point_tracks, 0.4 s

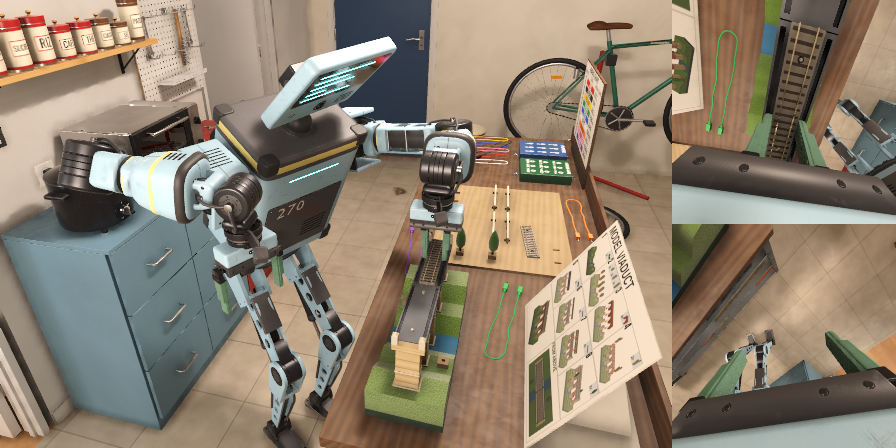R -162 135 961, 5 87 48, -74 35 -57, 110. L 226 66 1119, 5 88 48, -94 -11 31, 33. Base. Camera 788, -5 -88 -48
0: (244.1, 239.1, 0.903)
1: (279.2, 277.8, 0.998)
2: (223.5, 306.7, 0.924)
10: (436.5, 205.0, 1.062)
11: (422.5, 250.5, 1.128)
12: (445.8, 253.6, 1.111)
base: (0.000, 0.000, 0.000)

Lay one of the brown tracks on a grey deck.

0: (244.0, 239.2, 0.903)
1: (279.1, 277.9, 0.998)
2: (223.4, 306.8, 0.924)
10: (436.5, 205.0, 1.062)
11: (419.2, 250.1, 1.130)
12: (449.1, 254.1, 1.109)
